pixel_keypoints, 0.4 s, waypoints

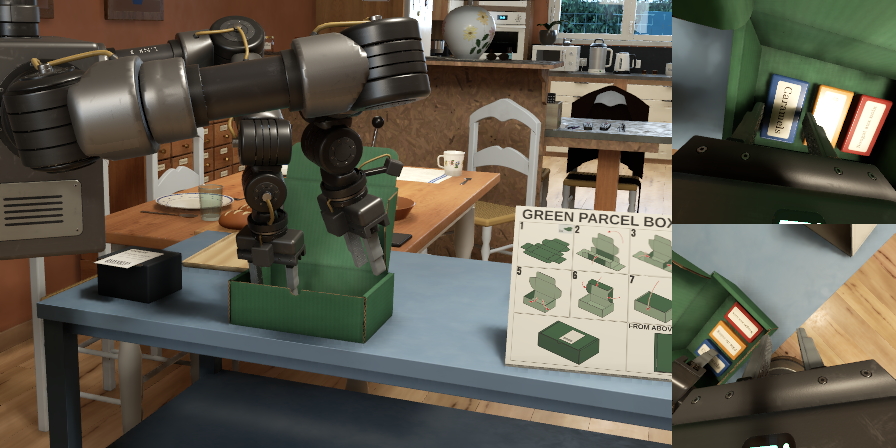R 52 60 1403, 28 84 47, 60 23 -77, 36. L -107 122 1589, 7 89 45, 94 10 -33, 55. Base. Camera 1314, 2 -98 -22

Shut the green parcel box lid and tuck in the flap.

R523384531522465541543495530 L402447506415539511405538500 B500500500
